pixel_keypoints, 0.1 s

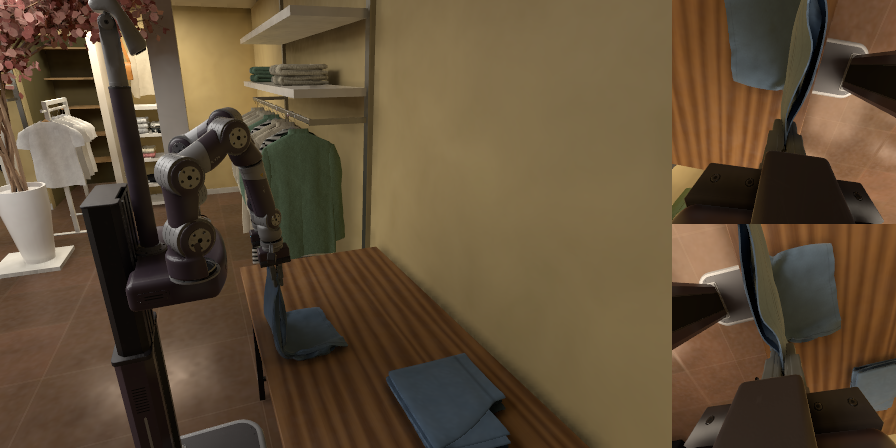R -188 185 1271, 8 92 39, 95 -19 26, 8. L -242 132 1411, 8 92 37, -95 19 -26, 7. Base. Camera 877, -1 -93 -36

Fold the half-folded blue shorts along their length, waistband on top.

R437536502440587503445585501 L428509501430556502436554500 B500500500
